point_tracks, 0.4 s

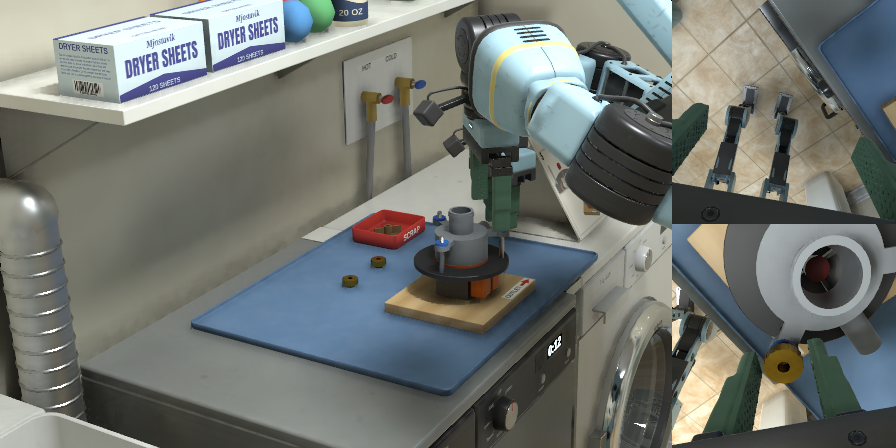R 267 -11 1814, 4 94 35, -52 -28 80, 37. L 196 -24 1427, 5 94 35, -10 -35 93, 110. Base. Camera 794, -5 -94 -35
0: (500.8, 145.2, 1.771)
1: (511.5, 221.2, 1.791)
2: (489.0, 211.6, 1.837)
10: (489.0, 112.9, 1.385)
11: (477.7, 188.0, 1.488)
12: (500.7, 221.8, 1.366)
base: (0.000, 0.000, 0.000)

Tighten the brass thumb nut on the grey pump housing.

0: (500.9, 145.2, 1.772)
1: (512.8, 220.8, 1.792)
2: (487.9, 211.9, 1.835)
10: (489.0, 112.8, 1.385)
11: (477.7, 187.9, 1.488)
12: (500.8, 221.7, 1.366)
